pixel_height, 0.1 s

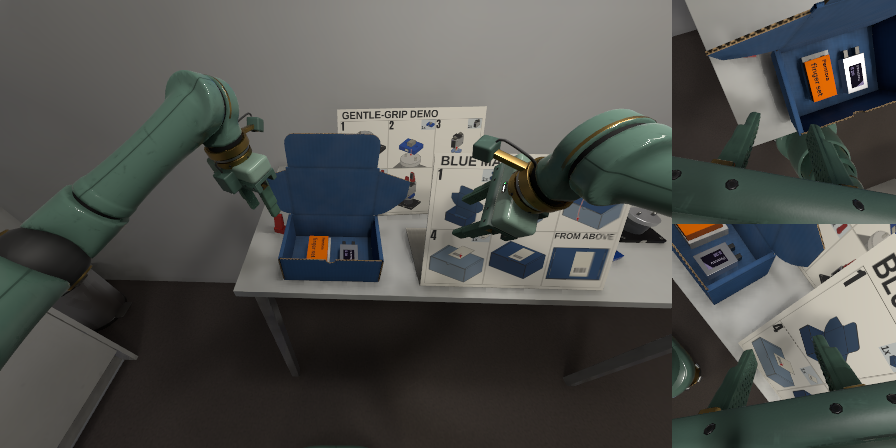R 235 299 322, -18 84 51, 40 -42 82, 61. L -150 328 382, 18 98 9, 85 -11 -52, 51. Base. Head 0 45. Camera 511, 0 70 71, 100 0 0

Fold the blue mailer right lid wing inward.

R465215212500500500500 L257196201505517495500 B500500500
